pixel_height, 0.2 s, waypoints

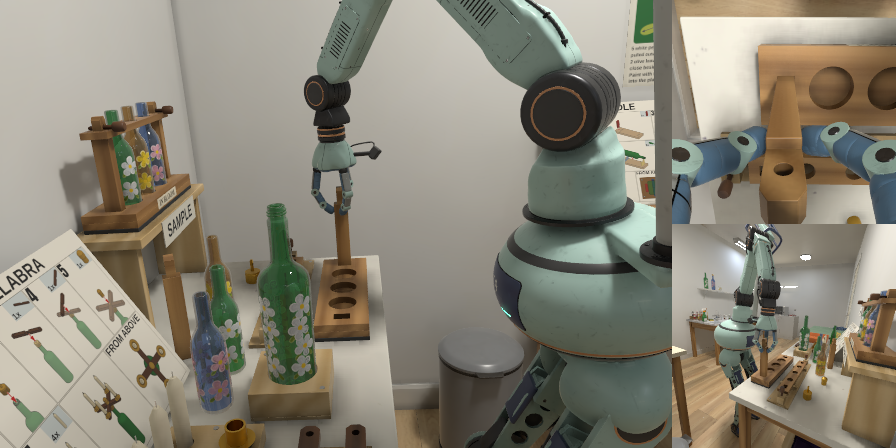R -17 338 1168, 3 100 1, -53 2 -85, 19, tips 0 -18 146, 16 9 146, -14 8 146. Base. Camera 507, -2 31 95, 100 6 0

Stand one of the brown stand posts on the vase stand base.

R338208164499500501485t500507497i493492496m503498499 B500500500
